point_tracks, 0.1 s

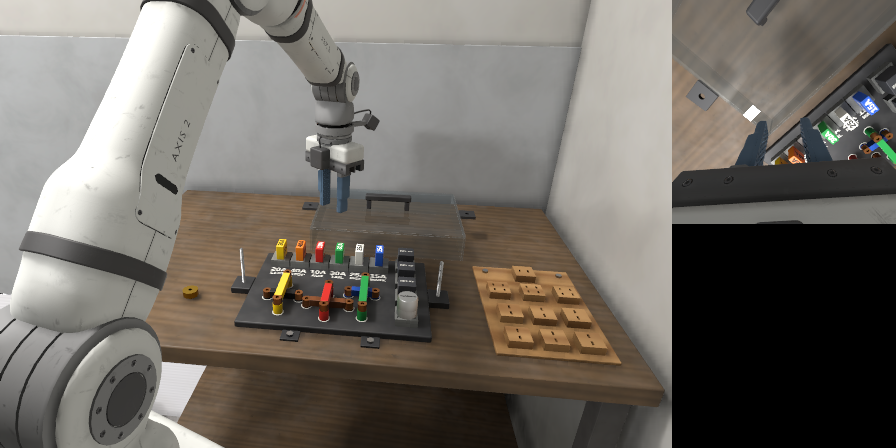R -5 -42 914, -2 90 43, 68 32 -66, 38. Base. Camera 458, 1 -90 -43
0: (333.3, 139.9, 0.862)
1: (322.5, 196.7, 0.933)
2: (342.8, 205.5, 0.895)
base: (0.000, 0.000, 0.000)

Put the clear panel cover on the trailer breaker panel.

0: (357.3, 131.4, 0.889)
1: (349.1, 186.2, 0.964)
2: (361.7, 196.3, 0.917)
